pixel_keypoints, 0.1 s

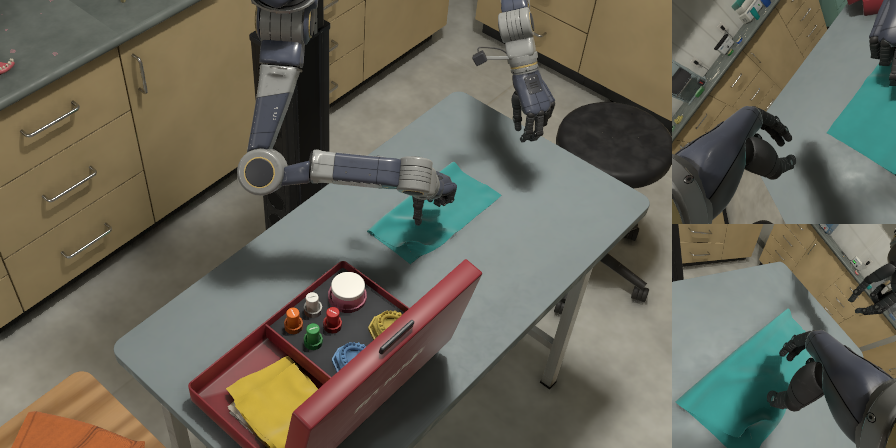R 199 -33 2049, 0 67 74, 51 -63 58, 59, tips 15 10 124, 24 84 126, 6 84 125, -10 40 66, -22 39 59. L 419 -209 2088, 0 67 74, -39 -69 61, 20, tips 15 -29 124, 24 -64 125, 7 -64 125, -10 -41 66, -21 -39 60. Base. Camera 2353, 0 -67 -74

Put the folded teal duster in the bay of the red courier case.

R596414506582488506602455506t500500500i500500500m500500500l500500500 L693299500681353499688368501t500501500i500500499m500500500r500500500l500500500 B500500500
